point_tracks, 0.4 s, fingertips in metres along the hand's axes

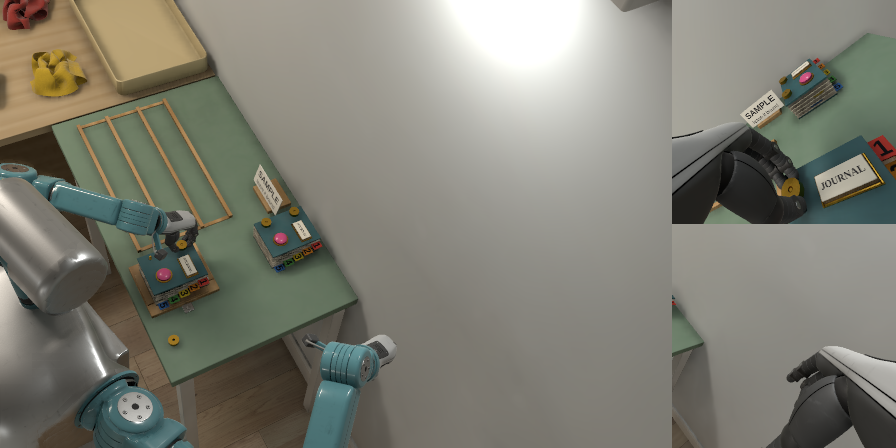R 62 276 1443, -12 55 82, 76 -48 43, 72, tips 15 -12 123, 16 106 124, 6 44 74. L -372 47 1836, -12 56 82, -70 54 -47, 17, tips 16 -28 124, 24 -60 126, 7 -61 125. Base. Camera 1665, 12 -56 -82
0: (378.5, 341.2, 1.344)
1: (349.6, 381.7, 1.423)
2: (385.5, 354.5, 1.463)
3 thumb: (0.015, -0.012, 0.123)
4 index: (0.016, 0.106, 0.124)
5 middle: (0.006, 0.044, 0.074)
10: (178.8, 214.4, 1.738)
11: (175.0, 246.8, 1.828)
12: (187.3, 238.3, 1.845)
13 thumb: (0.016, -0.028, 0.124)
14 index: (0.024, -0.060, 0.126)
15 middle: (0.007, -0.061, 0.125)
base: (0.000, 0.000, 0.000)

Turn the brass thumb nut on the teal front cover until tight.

0: (378.2, 341.1, 1.344)
1: (349.5, 381.6, 1.423)
2: (385.2, 354.5, 1.462)
10: (178.9, 215.0, 1.738)
11: (176.5, 242.8, 1.836)
12: (185.9, 243.0, 1.839)
13 thumb: (0.016, -0.044, 0.120)
14 index: (0.022, -0.051, 0.123)
15 middle: (0.006, -0.052, 0.122)
